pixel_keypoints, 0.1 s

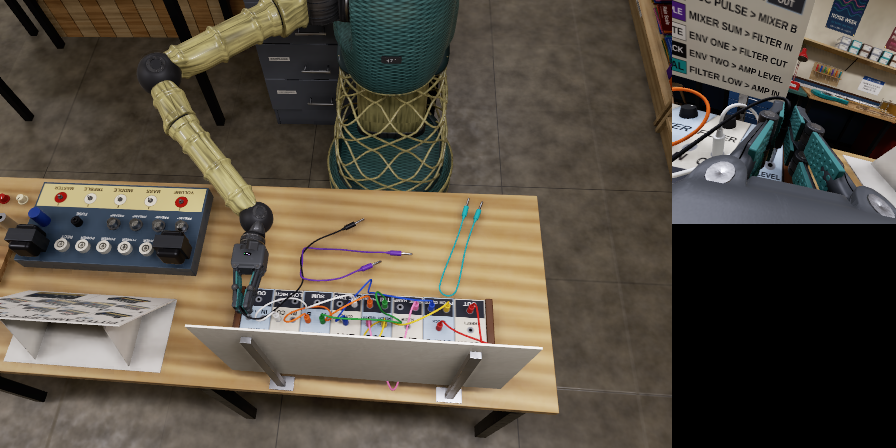R -223 190 1276, -8 89 -45, -99 -3 11, 12. Base. Camera 2160, -7 -46 -88

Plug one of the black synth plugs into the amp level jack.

R415551504411618504403617503 B500500500
